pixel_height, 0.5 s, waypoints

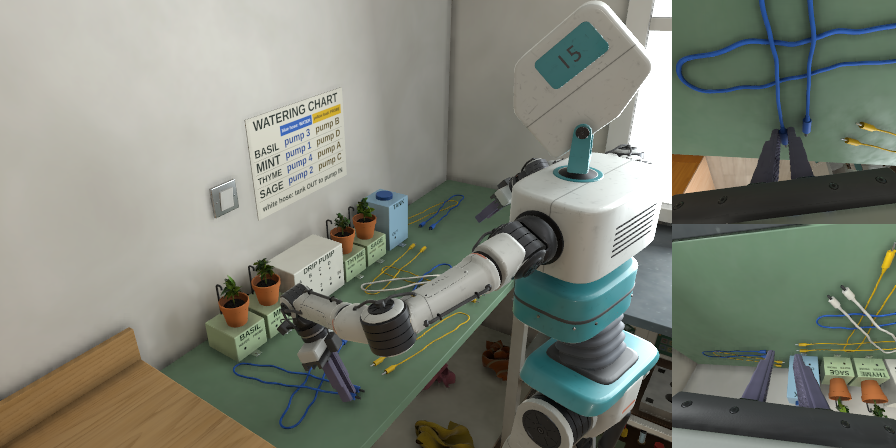R 422 781 1588, -42 74 52, -78 0 -62, 32. L -29 925 989, 38 91 -15, 36 0 93, 13. Base. Camera 955, -3 44 90, 100 6 0

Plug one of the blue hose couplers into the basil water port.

R483215175 L329377054500440499487 B500500500
